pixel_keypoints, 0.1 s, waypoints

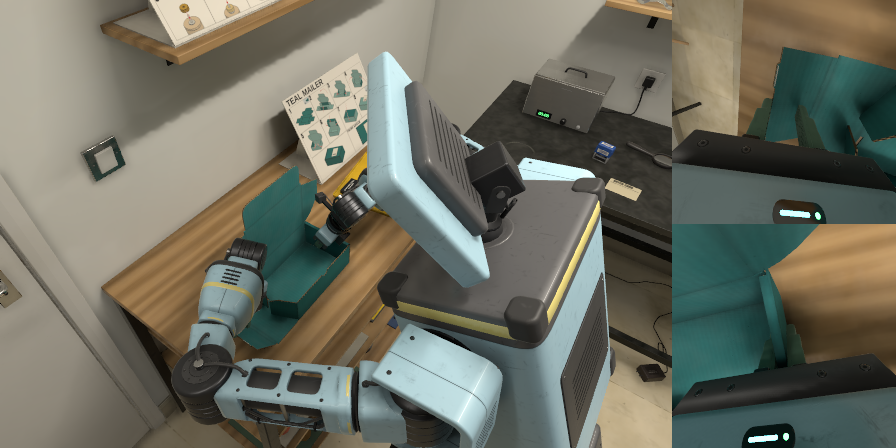R -44 52 1308, -38 42 82, 57 -59 57, 9. L -229 245 1075, -19 85 50, 54 -34 77, 34. Base. Camera 1802, 1 -70 -72

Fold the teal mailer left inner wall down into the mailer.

R499503501481532503486525499 L388615465396659473387672491 B500500500
